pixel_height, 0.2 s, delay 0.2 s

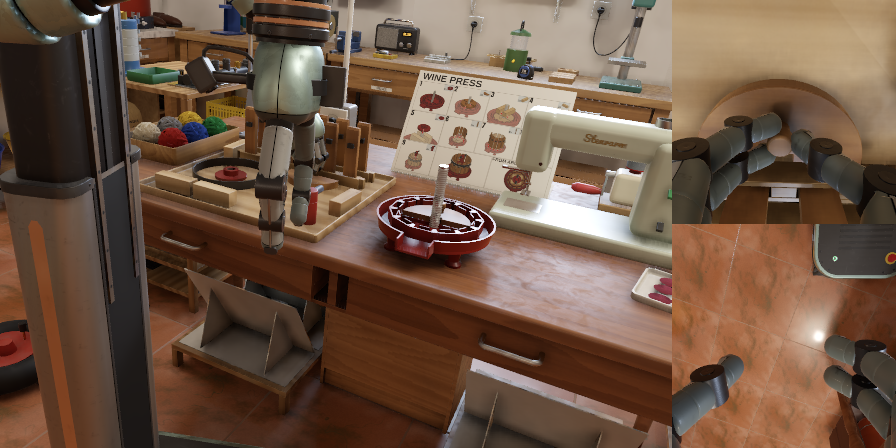R -34 191 430, -1 100 -9, 8 9 99, 54, tips 0 -36 145, 12 35 146, -12 35 146. L -39 422 1271, 6 99 12, -88 0 47, 7, tips 0 12 144, 12 -10 146, -12 -13 146. Base. Camera 470, 3 41 91, 100 -8 0

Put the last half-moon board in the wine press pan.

R279219279500500500501t500500500i500500500m500500500 L314158081500500500493t500480491i500514494m500517493 B500500500
